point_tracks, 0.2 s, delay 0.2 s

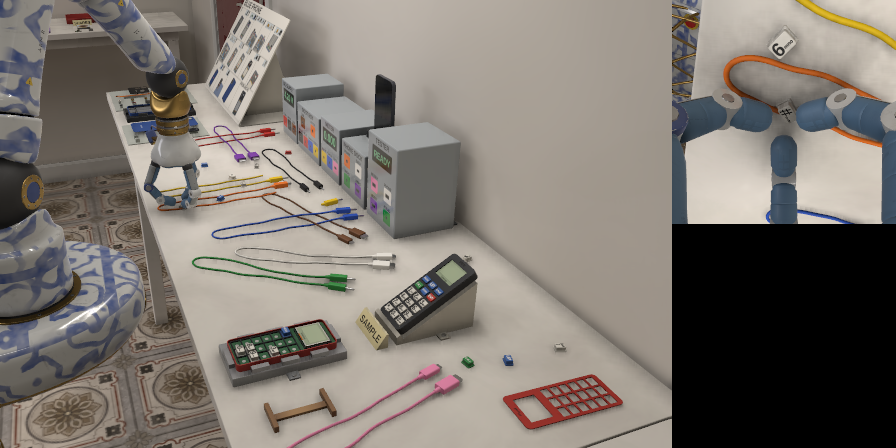R -301 -39 1313, 0 90 44, 98 -9 19, 18, tips 0 -17 133, 15 9 133, -15 8 133. Base. Camera 567, 0 -89 -45
0: (174.1, 144.9, 1.260)
1: (170.6, 204.0, 1.310)
2: (190.5, 202.3, 1.317)
3: (0.000, -0.017, 0.133)
4: (0.015, 0.009, 0.133)
5: (-0.015, 0.008, 0.133)
base: (0.000, 0.000, 0.000)

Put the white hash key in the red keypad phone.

0: (174.4, 148.5, 1.263)
1: (173.0, 207.1, 1.314)
2: (188.6, 205.8, 1.319)
3: (0.000, -0.012, 0.133)
4: (0.010, 0.006, 0.133)
5: (-0.011, 0.006, 0.133)
